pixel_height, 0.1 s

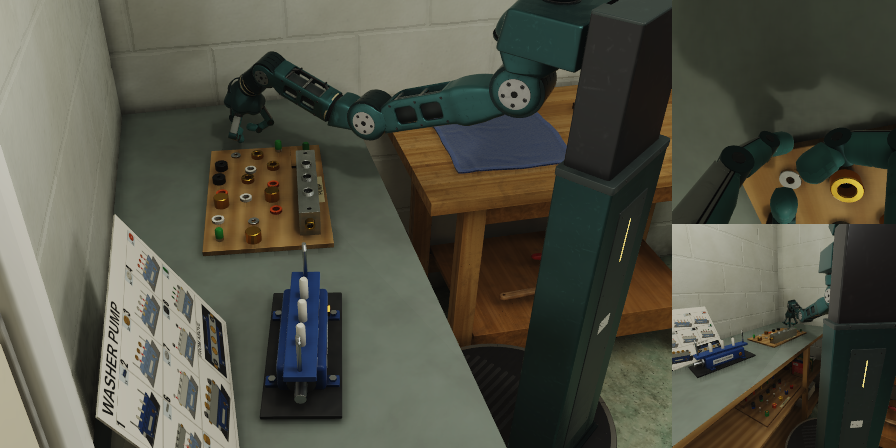R -252 898 1663, -18 98 11, 70 21 -68, 10, tips 0 0 153, 17 10 113, -17 10 112. Base. Camera 934, -1 57 82, 100 2 0

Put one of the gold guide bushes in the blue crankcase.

R241143019500500500500t500500500i500500500m500500500 B500500500
